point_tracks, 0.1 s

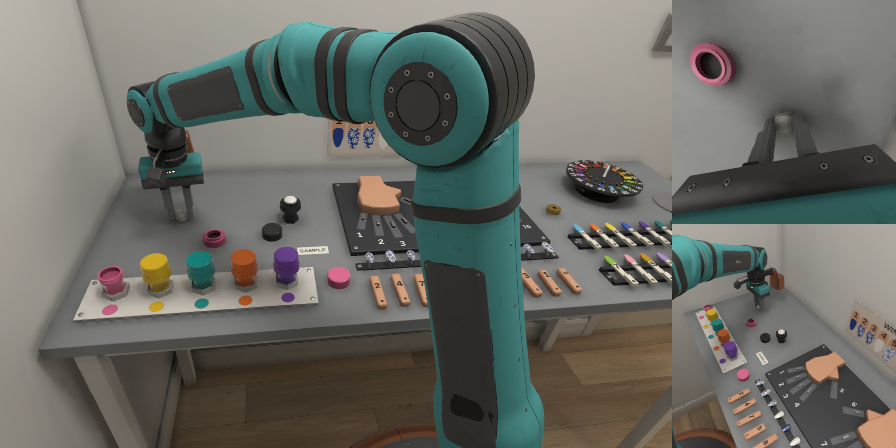R -320 -25 870, -5 81 59, -96 13 -26, 24. Camera 527, 5 -81 -59
0: (169.0, 158.5, 0.799)
1: (191.0, 209.4, 0.875)
2: (168.4, 212.0, 0.864)

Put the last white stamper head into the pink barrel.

0: (165.9, 149.8, 0.784)
1: (187.6, 202.4, 0.860)
2: (166.4, 204.9, 0.849)
